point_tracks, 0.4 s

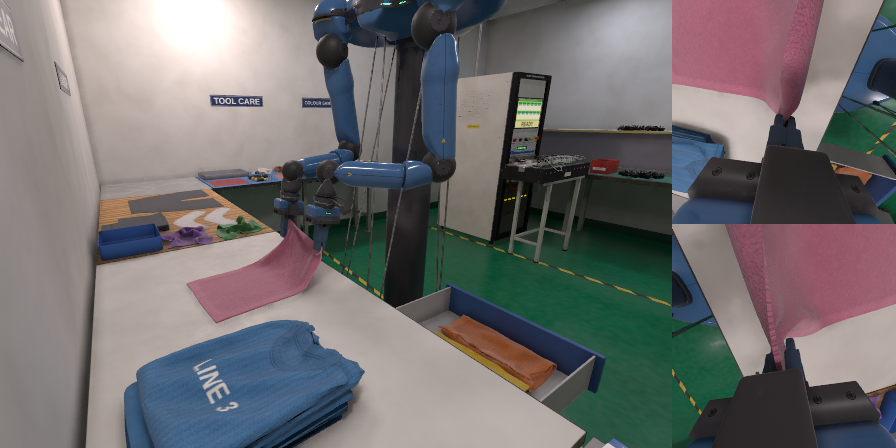R -180 35 1217, -14 97 20, -82 0 -57, 8. L -51 66 1041, -14 97 20, 83 0 56, 4. Base. Camera 1278, -1 -96 -29
0: (288.5, 199.7, 1.193)
1: (288.1, 232.7, 1.225)
2: (281.1, 232.8, 1.209)
10: (323.2, 206.2, 1.017)
11: (321.5, 244.6, 1.047)
12: (314.7, 244.8, 1.034)
base: (0.000, 0.000, 0.000)

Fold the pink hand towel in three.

0: (277.3, 203.0, 1.170)
1: (280.3, 235.9, 1.208)
2: (274.0, 237.0, 1.192)
10: (311.4, 210.9, 0.993)
11: (312.2, 249.5, 1.028)
12: (306.4, 250.4, 1.016)
